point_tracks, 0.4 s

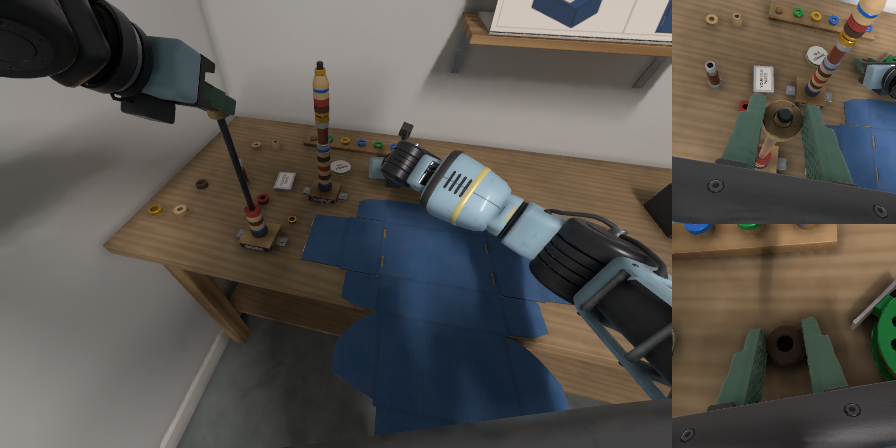R 139 -146 714, 3 -14 99, 100 1 -3, 29. L -166 -166 354, 22 -13 97, 96 21 -19, 29. Base. Head -6 49. Camera 1258, 0 -66 -75
0: (393.9, 166.9, 0.595)
1: (376.4, 170.0, 0.715)
2: (394.3, 170.1, 0.713)
10: (125.7, 59.9, 0.238)
11: (229.4, 104.3, 0.349)
12: (198.1, 99.8, 0.359)
base: (0.000, 0.000, 0.000)
head: (-0.101, 0.851)

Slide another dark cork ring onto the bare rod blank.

0: (393.9, 167.0, 0.595)
1: (377.1, 170.0, 0.715)
2: (393.5, 170.1, 0.713)
10: (170.2, 142.8, 0.302)
11: (244.6, 157.9, 0.414)
12: (219.9, 153.2, 0.423)
head: (-0.101, 0.849)
